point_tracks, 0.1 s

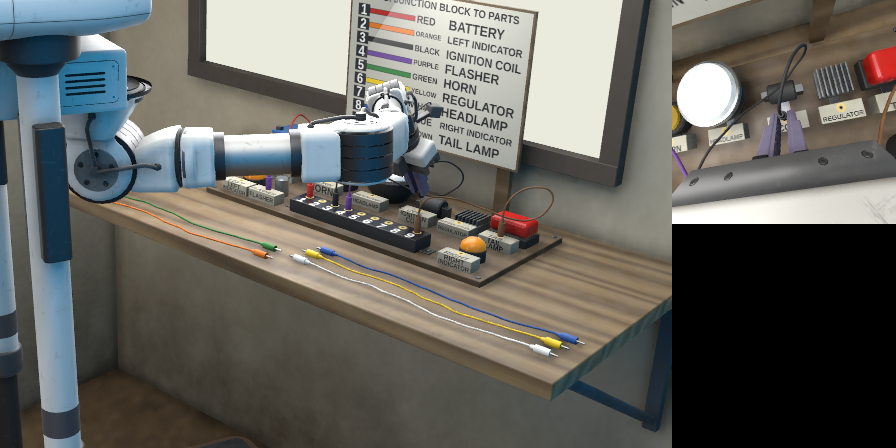R 159 -69 2003, 30 65 70, 77 27 -58, 10. Base. Camera 727, 5 -93 -36
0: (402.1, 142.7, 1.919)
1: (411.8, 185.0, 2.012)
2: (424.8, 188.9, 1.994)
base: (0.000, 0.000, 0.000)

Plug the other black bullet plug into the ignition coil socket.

0: (401.2, 144.8, 1.919)
1: (413.5, 187.4, 2.009)
2: (422.2, 189.9, 1.997)
